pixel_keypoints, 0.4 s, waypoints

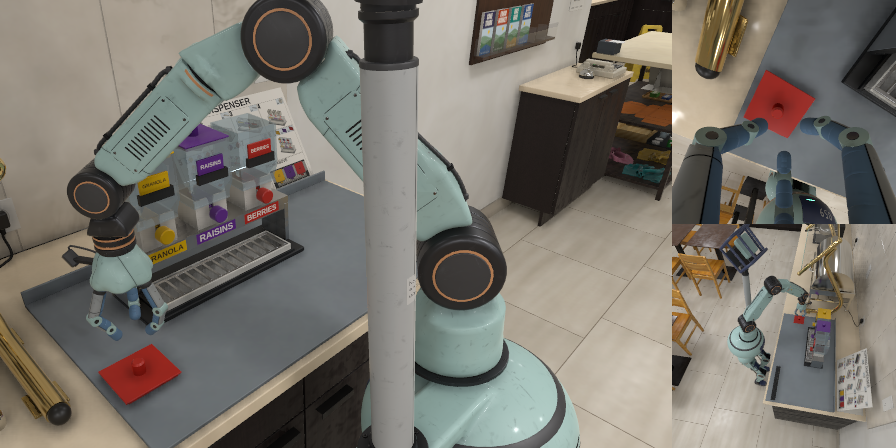R -336 166 893, -1 87 49, 70 -34 63, 43, tips 0 -29 146, 25 15 146, -26 15 146. Base. Camera 698, 1 -87 -49

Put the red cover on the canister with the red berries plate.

R288598516281699513318670516t500500500i501500500m500500500
